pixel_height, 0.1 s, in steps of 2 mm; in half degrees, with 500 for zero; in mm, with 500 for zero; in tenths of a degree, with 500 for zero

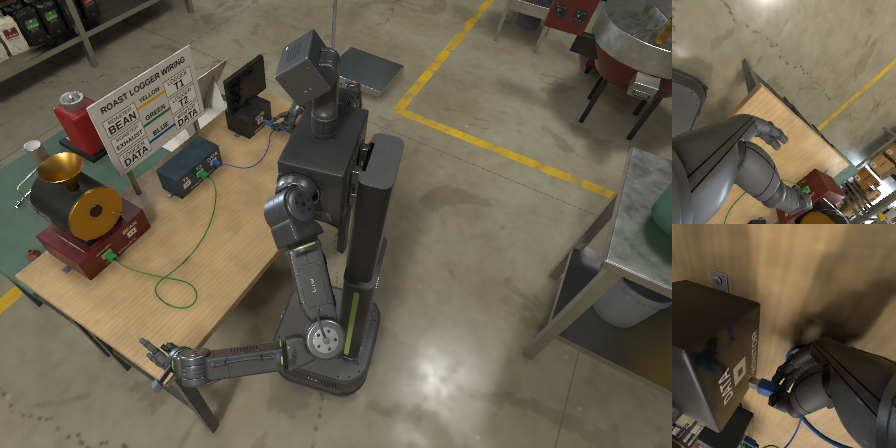R -209 1193 1464, -87 0 -50, 0 100 0, 9, tips 12 27 105, 20 48 105, 5 49 105, -8 36 47, -19 35 43. L -419 1075 429, -85 0 53, 0 -100 0, 64, tips 13 -1 104, 20 -77 105, 5 -78 105, -8 -34 55, -18 -33 50. Base. Camera 2096, 4 79 62, 100 -5 0

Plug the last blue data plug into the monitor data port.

R271123450500500500491t502516494i498491496m499493497r500500500l500500500 L147347511500500500501t500500500i500500500m500500500r500500499l500500499 B500500500
